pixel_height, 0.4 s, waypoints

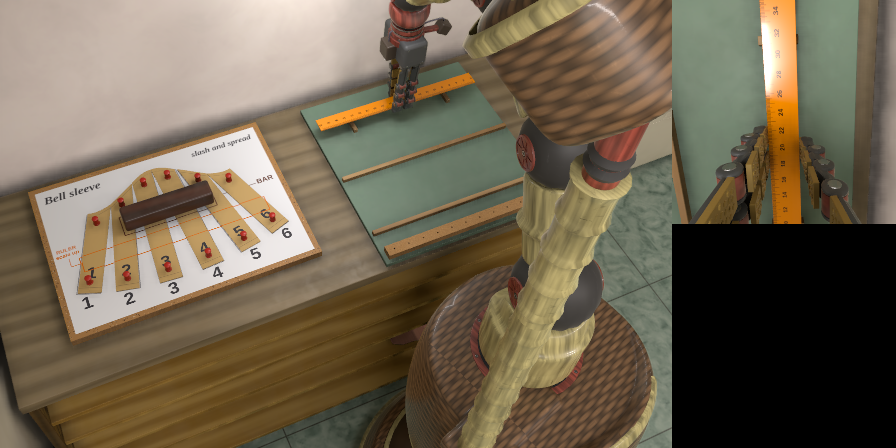R 162 1228 1181, 0 100 0, -40 0 92, 30. Base. Camera 1291, 2 82 57, 100 -3 0

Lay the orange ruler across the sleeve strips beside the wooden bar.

R386093110500542500499 B500500500
